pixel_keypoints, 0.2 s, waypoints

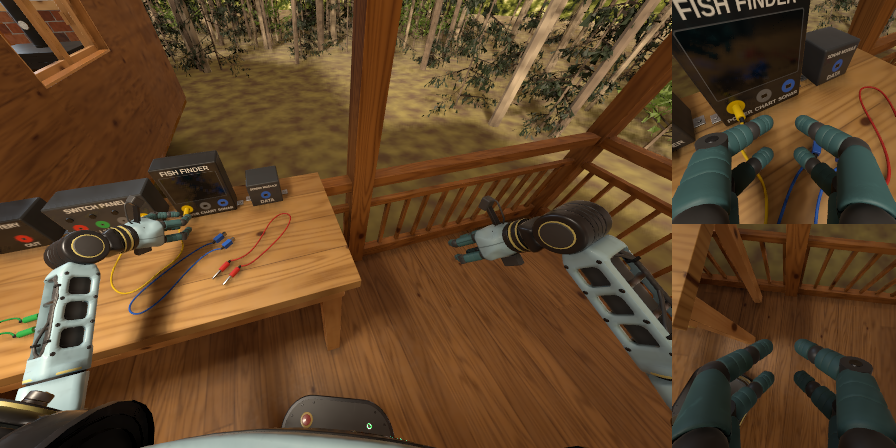R 310 57 549, -20 24 95, 92 -30 27, 20, tips 19 -18 131, 19 18 131, -19 18 131, -19 -18 131. L -434 -4 627, 22 -25 94, 96 20 -17, 20, tips 19 18 131, 19 -18 131, -19 -19 131, -19 18 131. Base. Camera 566, 0 -67 -74

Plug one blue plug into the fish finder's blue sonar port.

R670520500617538498632528502t500499501i500500500m500500500r500500500 L306527517360508498350501506i500500500m500500500r500500500 B500500500
